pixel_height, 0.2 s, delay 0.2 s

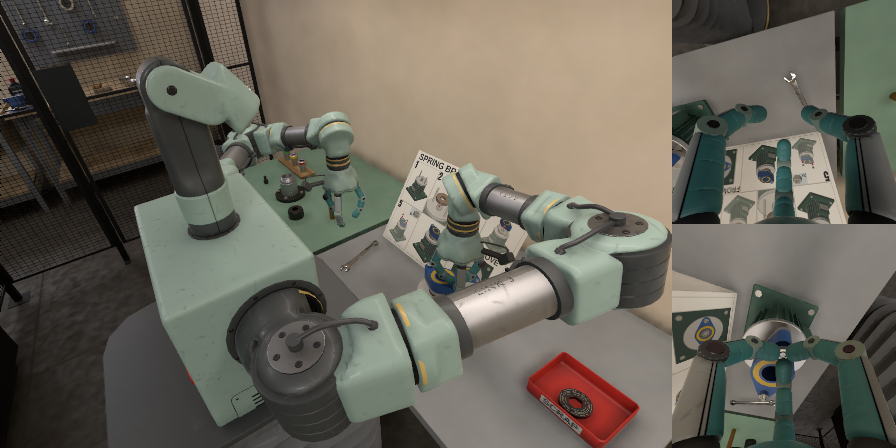R 200 592 591, 0 100 0, -94 0 -34, 8, tips 0 -13 132, 10 5 132, -9 5 132. L -35 558 848, 0 100 -1, -74 1 67, 44, tips 0 30 147, 26 -15 146, -26 -15 146. Base. Camera 758, -6 57 82, 99 10 0

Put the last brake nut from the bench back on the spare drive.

R456284164500629500492t500505497i492494494m508495494 L343215199500500500501t500500500i500500500m500500500 B500500500
